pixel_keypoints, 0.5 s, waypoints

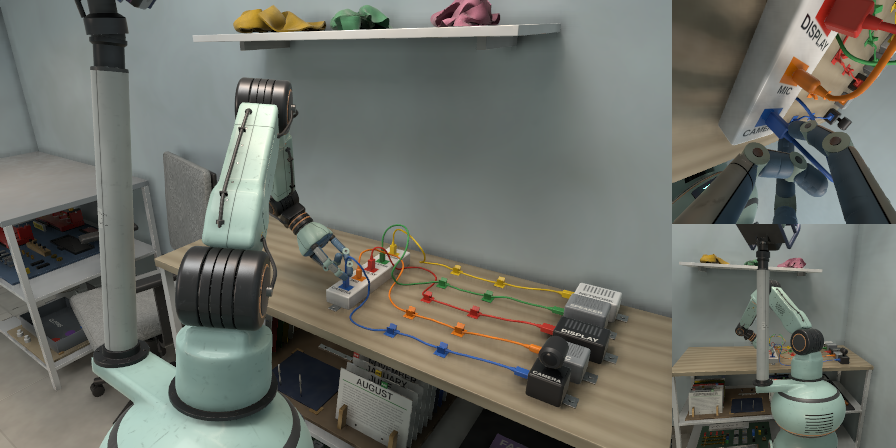R 17 123 1173, 63 75 -20, 48 -58 -66, 20, tips 0 29 102, 9 8 149, -10 8 149. Base. Camera 622, -3 -93 -37

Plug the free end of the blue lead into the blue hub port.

R476521501501585505512568497t500500500i509503499m491503499 B500500500
